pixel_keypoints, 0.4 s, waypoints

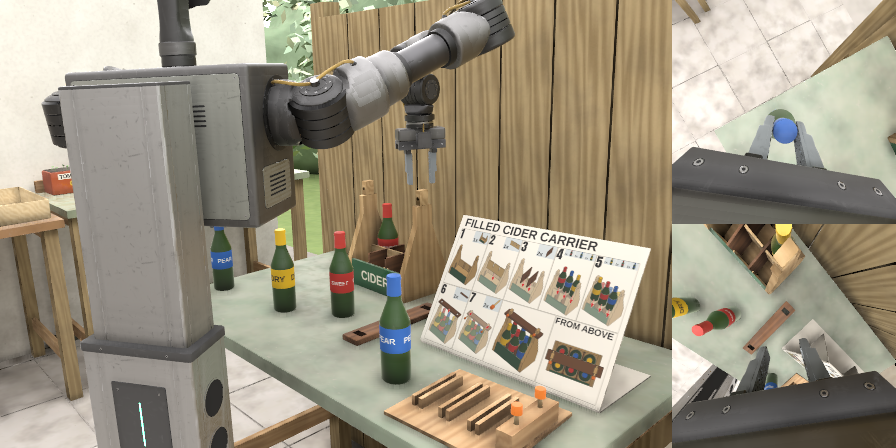R 203 -108 1485, 6 97 23, 99 -8 9, 42. L -334 -5 1769, 6 78 62, 100 -3 -5, 28. Camera 592, -5 -97 -23

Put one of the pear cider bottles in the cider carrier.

R582356500571432500596430500 L372407498384460498376460498
